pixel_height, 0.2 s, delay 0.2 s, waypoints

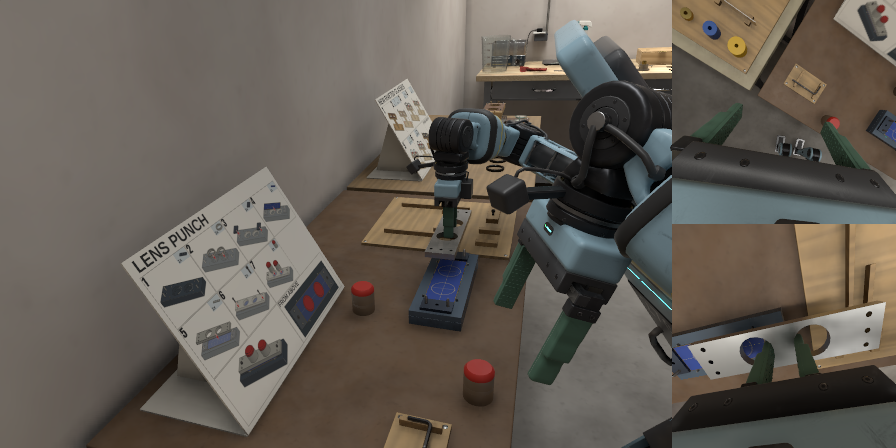R 216 476 1022, 1 100 0, 37 0 93, 27. L 164 311 422, -34 94 2, 3 -1 100, 110. Base. Camera 556, -3 40 92, 100 7 0

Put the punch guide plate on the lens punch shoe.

R447247083502500501473 L524328246500500500500 B500500500
